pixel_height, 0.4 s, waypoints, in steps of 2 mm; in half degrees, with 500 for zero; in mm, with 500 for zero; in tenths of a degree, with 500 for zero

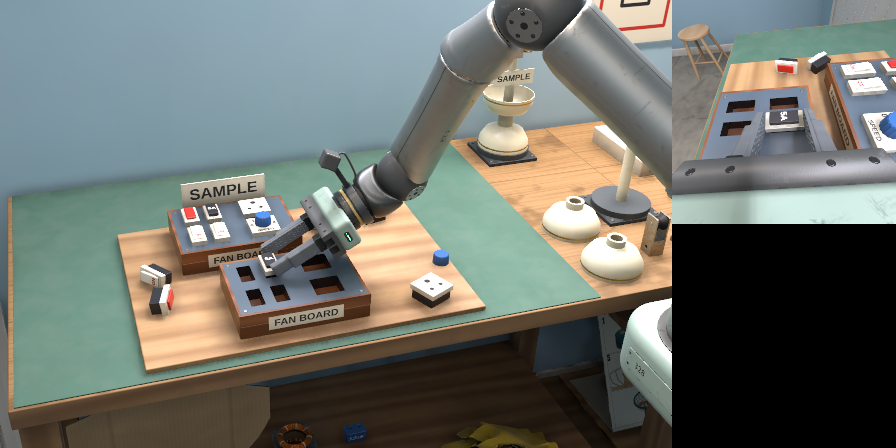R -78 706 1090, -83 48 -28, -32 0 95, 45. Base. Camera 1578, 1 51 86, 100 -2 0

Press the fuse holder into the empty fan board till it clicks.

R273265429501500496490
